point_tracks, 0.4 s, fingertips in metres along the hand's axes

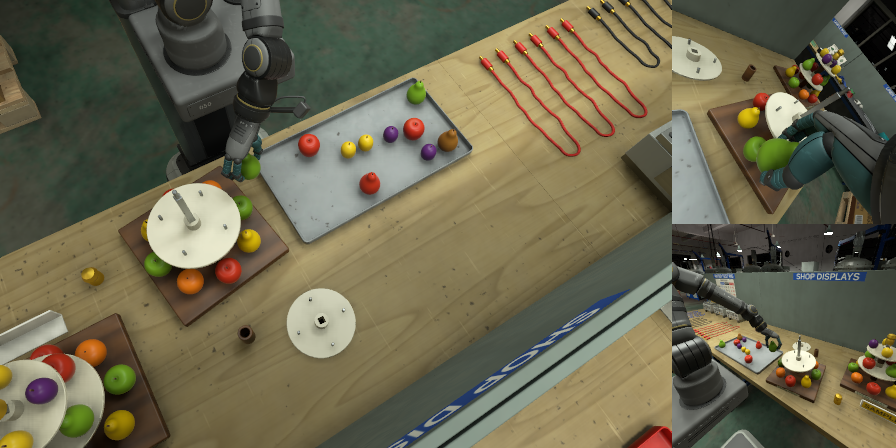R -171 -110 854, -5 38 92, -56 75 -35, 41, tips 13 9 105, 18 64 105, 3 63 105. Base. Camera 909, 6 -38 -92
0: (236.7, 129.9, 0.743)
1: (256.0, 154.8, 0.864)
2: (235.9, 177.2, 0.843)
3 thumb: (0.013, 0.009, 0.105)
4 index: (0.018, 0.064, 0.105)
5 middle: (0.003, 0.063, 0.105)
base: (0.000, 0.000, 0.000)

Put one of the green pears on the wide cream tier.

0: (156.7, 126.9, 0.697)
1: (186.4, 156.9, 0.815)
2: (167.5, 173.7, 0.800)
3 thumb: (0.014, 0.023, 0.103)
4 index: (0.017, 0.056, 0.104)
5 middle: (0.003, 0.058, 0.104)
